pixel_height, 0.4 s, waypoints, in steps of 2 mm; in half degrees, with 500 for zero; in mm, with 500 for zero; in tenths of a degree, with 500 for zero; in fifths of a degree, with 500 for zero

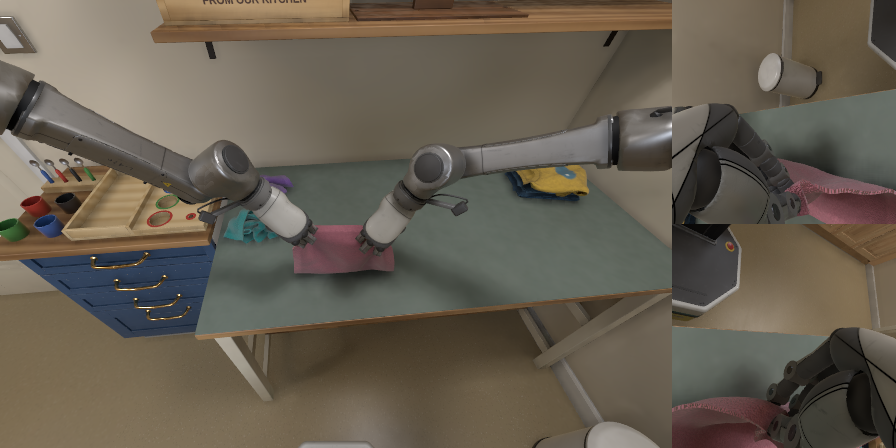R 93 500 424, -11 87 48, -66 30 -69, 0, tips 19 50 132, 31 62 136, 6 62 136, -12 55 131. L -88 481 425, 12 86 50, -80 -21 56, 0, tips 19 -50 131, 19 -65 136, 6 -60 135, -11 -56 132. Base. Head 0 46. Camera 1441, 0 72 69, 100 0 0

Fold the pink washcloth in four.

R375255459499500500500t503529483i490478489m500488494r500500500 L296250468499501500500t503472484i502525489m500511494r500500500 B500500500
